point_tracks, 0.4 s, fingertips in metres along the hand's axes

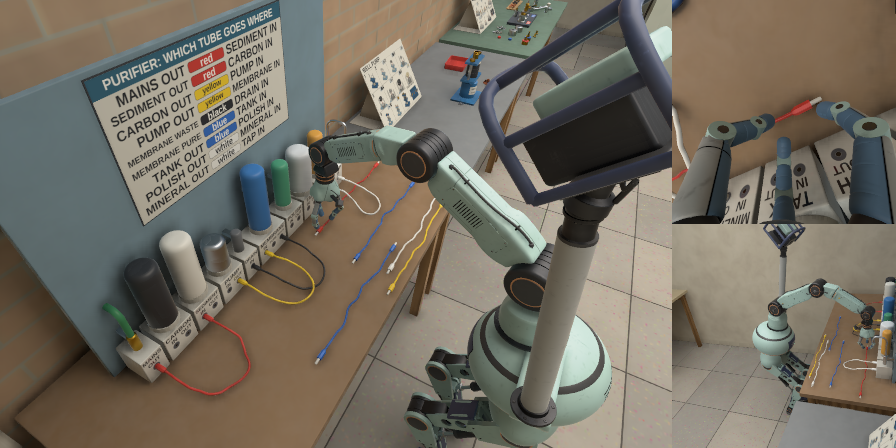R -38 -25 1379, -2 75 66, -100 -1 -2, 45, tips 0 -21 146, 43 25 147, -18 10 147. Base. Camera 1766, 0 -73 -68
0: (323.9, 186.1, 1.301)
1: (333.4, 215.5, 1.380)
2: (314.0, 215.3, 1.379)
3 thumb: (0.000, -0.021, 0.146)
4 index: (0.043, 0.025, 0.147)
5 middle: (-0.018, 0.010, 0.147)
base: (0.000, 0.000, 0.000)

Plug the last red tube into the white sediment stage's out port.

0: (323.4, 188.9, 1.309)
1: (333.2, 218.0, 1.389)
2: (313.4, 217.8, 1.388)
4 index: (0.045, 0.026, 0.147)
